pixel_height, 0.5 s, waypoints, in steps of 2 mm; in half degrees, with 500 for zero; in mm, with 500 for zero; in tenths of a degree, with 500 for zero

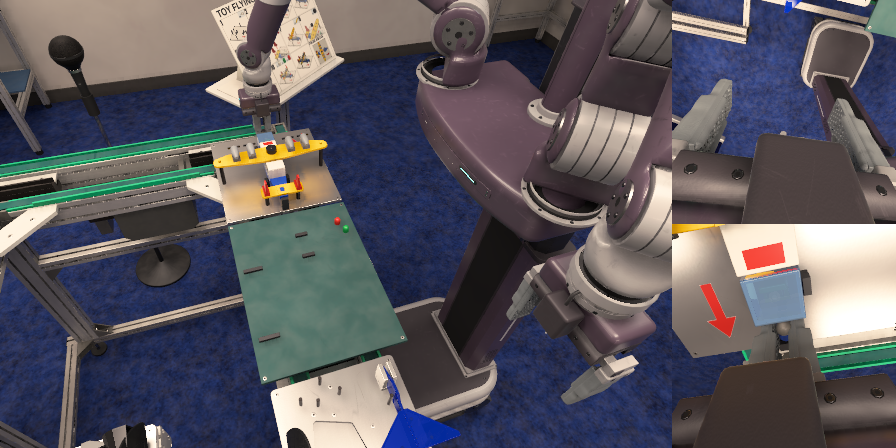R -170 696 932, 0 100 0, -95 0 -31, 14. L 256 450 216, 0 100 0, -32 0 95, 94. Base. Camera 1685, 2 75 66, 100 -3 0

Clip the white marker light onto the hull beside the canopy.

R262132494500500500515 L547348617 B500500500
